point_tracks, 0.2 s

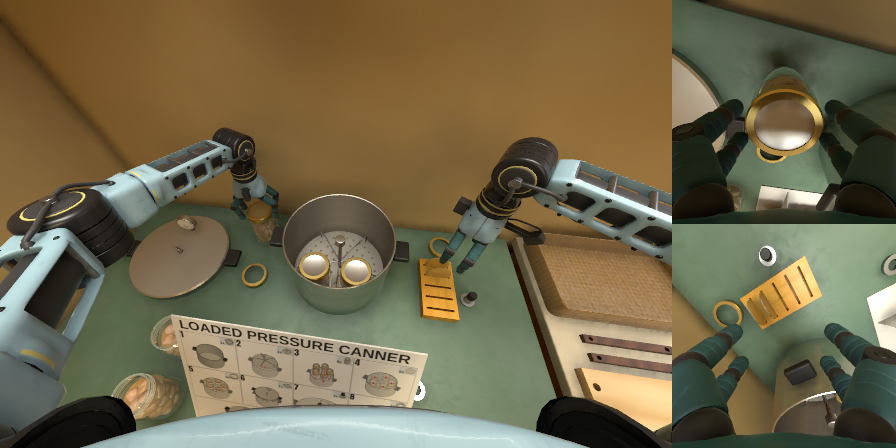R 270 52 528, 0 60 80, -62 63 -47, 76, tips 18 -46 131, 19 46 131, -19 46 131, -19 -46 131. L -226 -40 719, 0 60 80, 100 -5 4, 75, tips 19 46 131, 19 -46 131, -19 -46 131, -19 46 131. Base. Head 0 53. Camera 683, 0 -60 -80
0: (488.0, 211.6, 0.432)
1: (468.3, 232.8, 0.551)
2: (451.6, 262.9, 0.505)
3: (0.018, -0.046, 0.131)
4: (0.019, 0.046, 0.131)
5: (-0.019, 0.046, 0.131)
6: (-0.019, -0.046, 0.131)
10: (246.4, 178.9, 0.622)
11: (274.5, 208.4, 0.721)
12: (241.7, 210.1, 0.717)
13: (0.019, 0.046, 0.131)
14: (0.019, -0.046, 0.131)
15: (-0.019, -0.046, 0.131)
16: (-0.019, 0.046, 0.131)
base: (0.000, 0.000, 0.000)
head: (0.001, 0.924)

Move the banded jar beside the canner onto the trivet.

0: (488.0, 211.6, 0.432)
1: (468.3, 232.8, 0.551)
2: (451.6, 262.8, 0.505)
10: (246.7, 179.1, 0.623)
11: (272.8, 202.3, 0.736)
12: (243.1, 217.0, 0.702)
13: (0.019, 0.045, 0.131)
16: (-0.019, 0.047, 0.131)
head: (-0.001, 0.924)
